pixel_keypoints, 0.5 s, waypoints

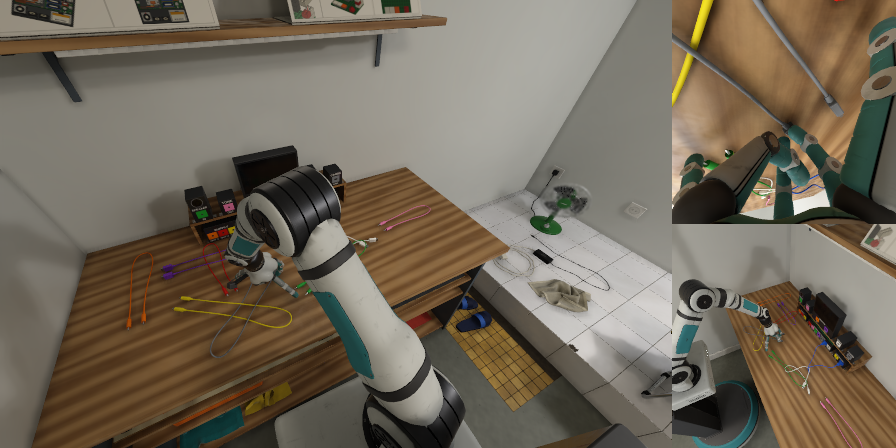R -227 187 920, 11 47 88, 30 -86 42, 27, tips 0 28 100, 112 -36 129, 8 12 146, -14 18 147, -111 -36 130. Base. Camera 783, 0 -73 -68

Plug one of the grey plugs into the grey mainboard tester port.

R420562510430586512435571507i500500500m505499503r509499496l500500500
